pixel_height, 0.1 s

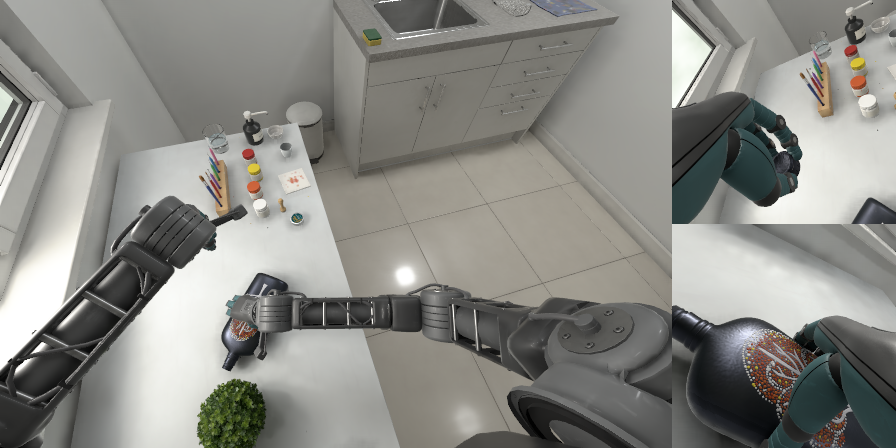R -229 789 167, 0 100 1, -93 0 37, 96, tips 15 -17 121, 21 116 118, 4 113 121, -13 113 118. L -264 503 265, 0 100 0, 66 0 -75, 14, tips 14 -34 123, 30 -57 124, 3 -69 126, -12 -59 122. Base. Camera 815, 0 85 52, 100 0 0

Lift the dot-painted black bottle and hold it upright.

R253320026500500500500t500504502i500500500m500499500r500500501 L207240312500500500486t508467484i490519491m501523490r500500500 B500500500
